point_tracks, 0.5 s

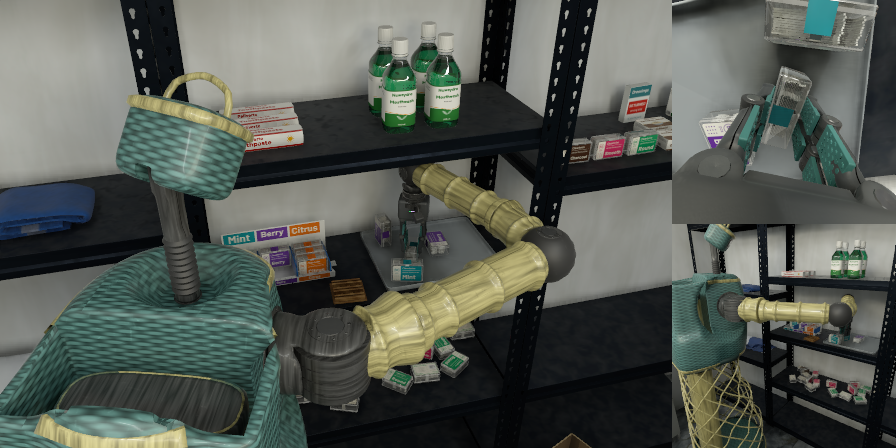R 216 53 1783, 3 86 51, -97 -9 22, 32. Base. Camera 1046, -3 -85 -52
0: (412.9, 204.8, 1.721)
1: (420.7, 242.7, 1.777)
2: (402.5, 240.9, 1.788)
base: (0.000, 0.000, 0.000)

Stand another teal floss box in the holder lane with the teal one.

0: (398.4, 200.0, 1.679)
1: (400.3, 236.0, 1.752)
2: (384.1, 230.8, 1.763)
